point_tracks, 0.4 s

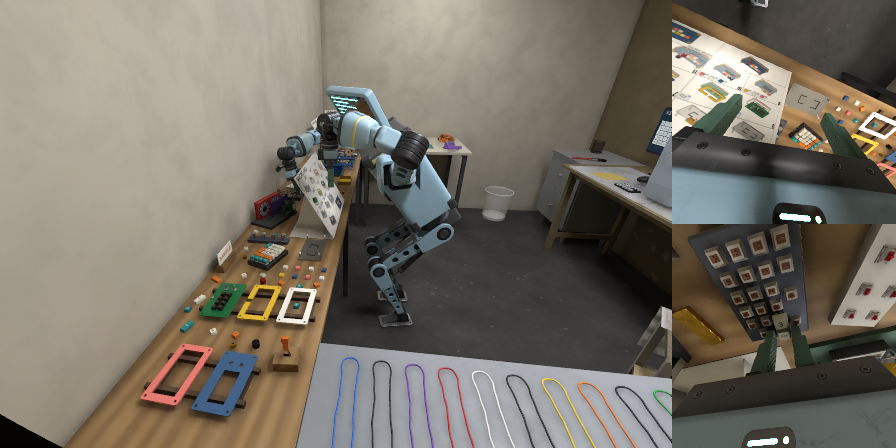R -205 -187 1668, 27 87 41, 17 -46 87, 22. L -21 -174 1172, 1 89 46, 4 46 -89, 110. Base. Camera 645, -1 -89 -46
0: (290.5, 168.3, 1.619)
1: (296.7, 190.4, 1.650)
2: (298.8, 187.6, 1.686)
10: (329.0, 146.6, 1.117)
11: (330.0, 183.6, 1.114)
12: (329.1, 172.5, 1.230)
base: (0.000, 0.000, 0.000)

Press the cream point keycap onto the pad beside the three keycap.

0: (296.3, 166.1, 1.608)
1: (296.9, 188.8, 1.645)
2: (299.0, 186.0, 1.682)
